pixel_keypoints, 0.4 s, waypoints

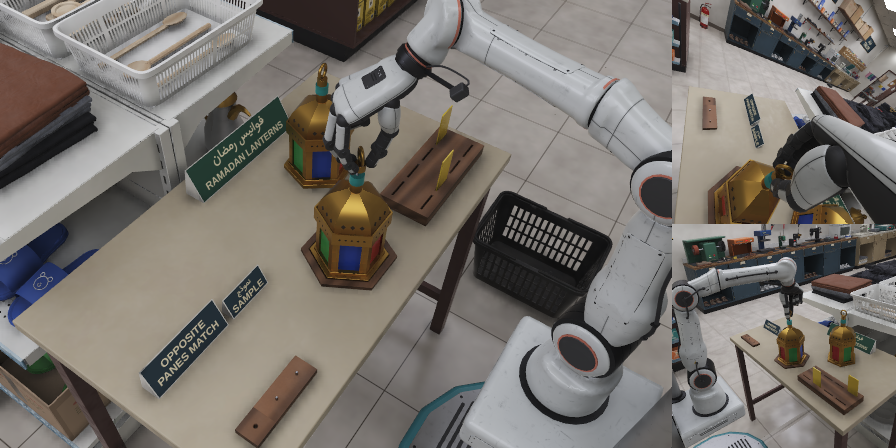R 45 -117 1139, -4 66 75, -98 12 -16, 13, tips 22 48 176, 34 83 178, 8 81 177, -14 61 80, -31 59 72. Base. Camera 1059, 5 -66 -75

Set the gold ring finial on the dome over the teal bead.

R527325502528403502517404503t500508498i500496499m500495498r500500500l501500500 B500500500
